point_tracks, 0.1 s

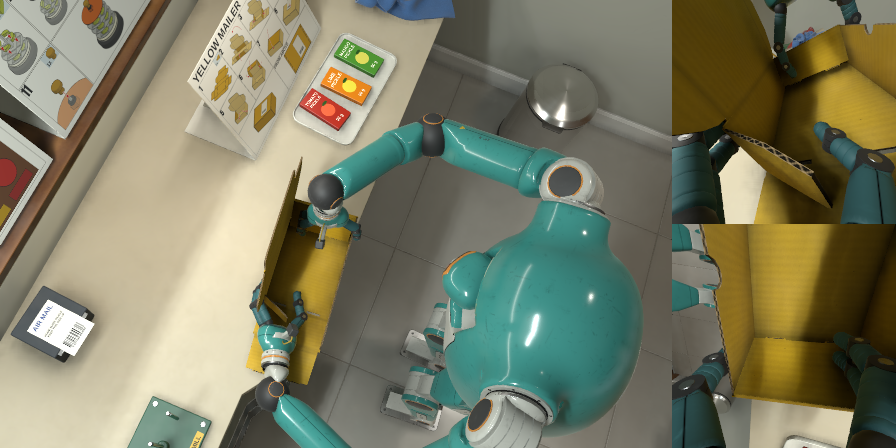R -14 17 1604, 3 35 94, -98 -16 9, 108, tips 0 -63 146, 12 62 147, -12 63 146. L -124 154 1570, 3 -85 52, 82 32 47, 71, tips 0 42 145, 12 -49 146, -12 -42 146. Base. Camera 2390, 9 -33 -94
0: (326.8, 211.8, 1.491)
1: (356.2, 235.0, 1.598)
2: (301.5, 226.2, 1.609)
3: (0.000, -0.063, 0.146)
4: (0.012, 0.062, 0.147)
5: (-0.012, 0.063, 0.146)
10: (275.9, 341.3, 1.507)
11: (297.1, 296.6, 1.591)
12: (262.6, 285.6, 1.548)
13: (0.000, 0.042, 0.145)
14: (0.012, -0.049, 0.146)
15: (-0.012, -0.042, 0.146)
base: (0.000, 0.000, 0.000)

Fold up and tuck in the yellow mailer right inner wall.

0: (322.8, 210.9, 1.502)
1: (353.0, 233.2, 1.605)
2: (306.2, 222.4, 1.626)
3: (0.000, -0.060, 0.146)
5: (-0.012, 0.060, 0.147)
10: (275.7, 342.1, 1.519)
11: (295.1, 298.2, 1.606)
12: (262.2, 286.9, 1.560)
13: (0.000, 0.045, 0.145)
14: (0.012, -0.041, 0.146)
15: (-0.012, -0.041, 0.146)
